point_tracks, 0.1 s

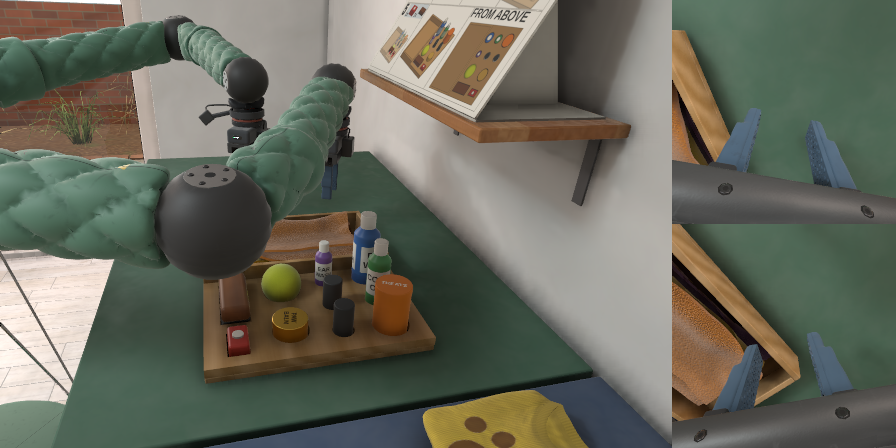R -14 -75 981, -4 90 44, 19 -42 89, 44. L -187 -97 1008, -4 90 43, 20 -41 89, 44. Base. Camera 460, 4 -90 -44
0: (330.8, 131.7, 0.929)
1: (325.3, 193.1, 0.953)
2: (331.4, 182.4, 1.009)
10: (246.7, 123.6, 0.957)
11: (254.2, 173.9, 1.037)
12: (243.5, 183.5, 0.980)
base: (0.000, 0.000, 0.000)

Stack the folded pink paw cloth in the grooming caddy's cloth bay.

0: (328.2, 129.2, 0.948)
1: (321.2, 189.2, 0.973)
2: (330.9, 179.3, 1.028)
10: (250.2, 119.2, 0.995)
11: (258.8, 168.0, 1.075)
12: (245.4, 176.8, 1.020)
